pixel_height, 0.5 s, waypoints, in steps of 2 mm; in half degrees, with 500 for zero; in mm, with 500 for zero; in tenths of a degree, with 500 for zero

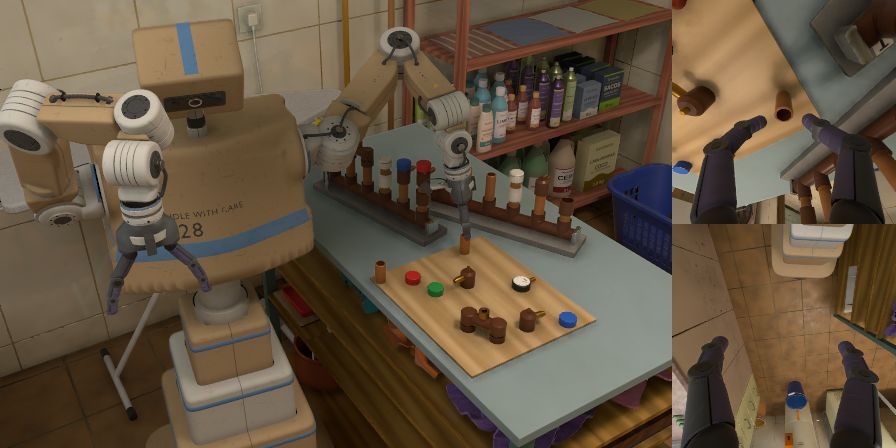R -305 710 932, 0 100 0, 94 0 35, 126, tips 0 -74 146, 0 74 147. L 273 949 1471, 17 99 0, 3 0 100, 41, tips 0 29 146, 0 -28 146. Base. Camera 1826, -2 53 85, 100 4 0

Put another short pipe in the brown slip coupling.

R159294558500500500500 L464236426500500500484t500492500i500509500 B500500499
